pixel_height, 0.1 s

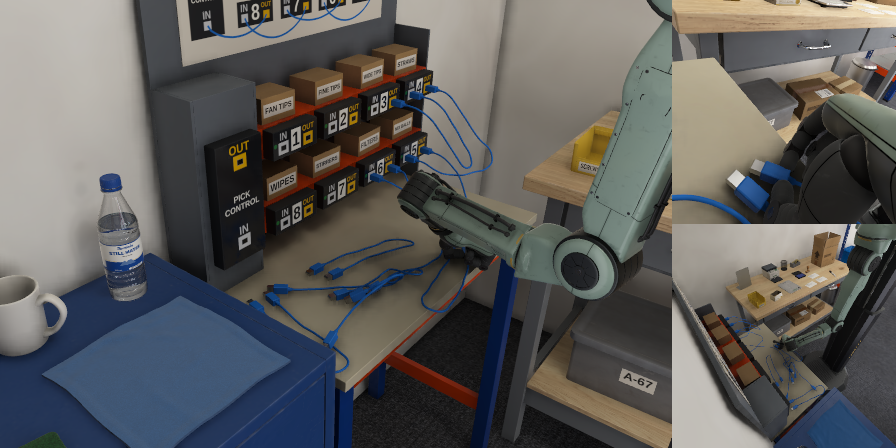R 291 717 1155, 1 91 41, 100 0 -3, 2, tips 23 40 128, 26 69 130, 8 52 82, -14 49 73. Base. Camera 714, 1 48 88, 100 -2 0

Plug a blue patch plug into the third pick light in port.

R466257000500500500498t502519491i502483490m500500497r500501498
